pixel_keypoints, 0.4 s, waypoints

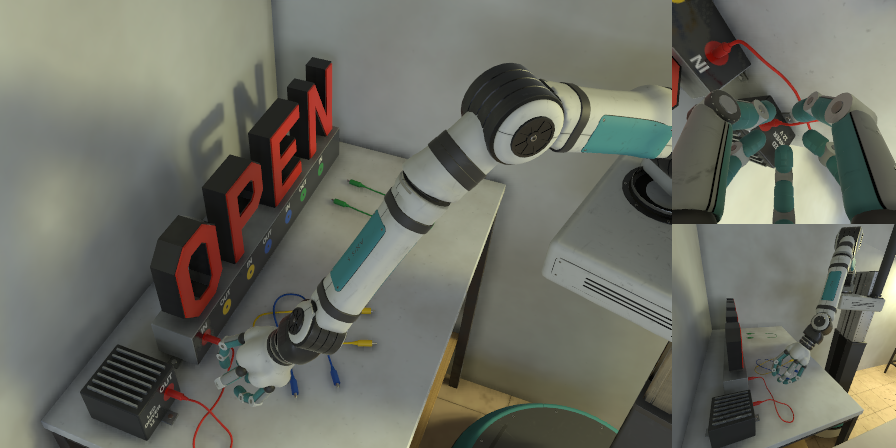R -169 257 1193, -57 43 71, -26 72 -64, 35, tips 0 -26 146, 24 -8 147, 15 21 147, -15 20 146, -25 -8 147. Base. Camera 1117, 0 -72 -70

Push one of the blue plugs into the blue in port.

R442668506423700505414730510t500504499i494502498m496495498r503496498l505502497 B500500500
